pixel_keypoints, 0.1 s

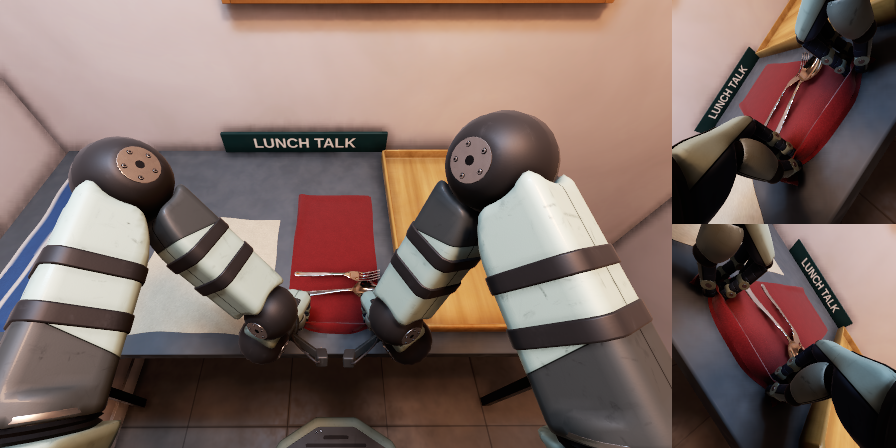R 68 198 652, -1 60 80, -21 -78 59, 1, tips 12 27 106, 18 40 105, 3 40 106, -10 38 103. L -69 197 653, 2 60 80, -20 78 -59, 1, tips 13 -28 105, 18 -41 105, 4 -41 105, -11 -38 103. Base. Head 0 53. Camera 651, 0 -61 -79

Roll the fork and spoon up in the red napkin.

R539605509533646511531636505t501514496i499494498m500497498r500501500 L459604509465645510466635504t500492499i500502499m500503500r500500500 B500500500
